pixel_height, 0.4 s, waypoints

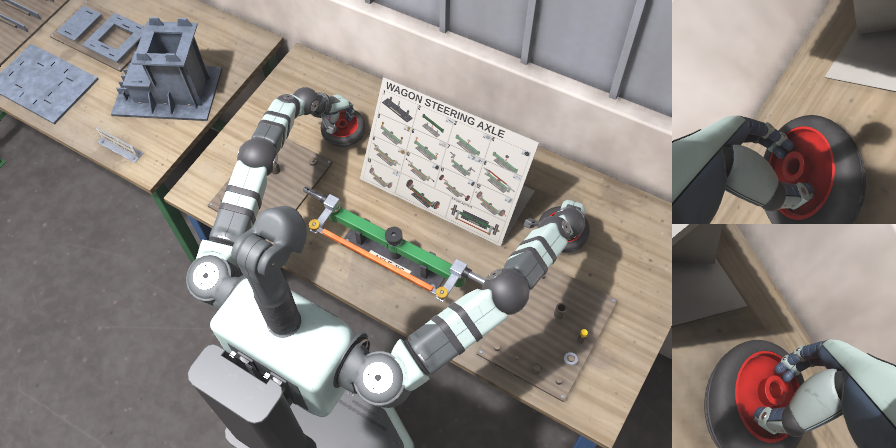R 373 1705 964, 0 100 0, 41 0 91, 41, tips 13 13 104, 20 66 105, 6 67 105, -8 34 55. L -176 1706 1331, 0 100 -1, -69 -1 -72, 41, tips 12 -13 105, 20 -66 106, 5 -66 106, -8 -34 55. Base. Camera 1743, -10 86 51, 99 11 0

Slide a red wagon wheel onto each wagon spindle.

R563225035500501500501t500500500i500501500m500500500r500500500 L341122036499502499500t500500500i500500500m500501500r500500500 B500500500
